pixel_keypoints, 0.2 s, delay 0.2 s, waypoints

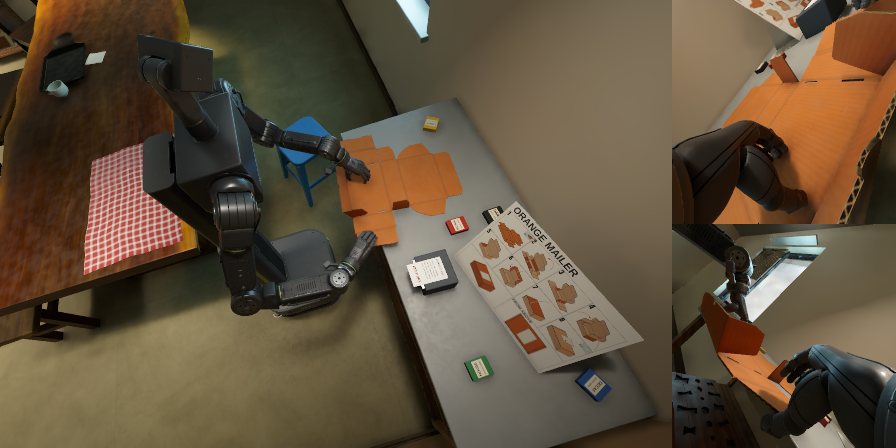R 108 62 1160, 46 -22 86, 29 -88 -38, 51, tips 13 7 104, 17 70 105, 3 71 105, -10 71 102, -23 73 92. L 88 -180 1306, 14 42 90, -96 -16 22, 50, tips 13 -8 105, 18 -70 105, 4 -71 105, -10 -71 102, -23 -73 92. Base. Camera 1119, -14 -42 -89

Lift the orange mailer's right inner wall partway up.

R516524471525523475530500481t500501500i500500500m500499500r500501500l500501500 L518409506510432506530437506t500500500i500501500m500496502r500499500l500500500 B500500500
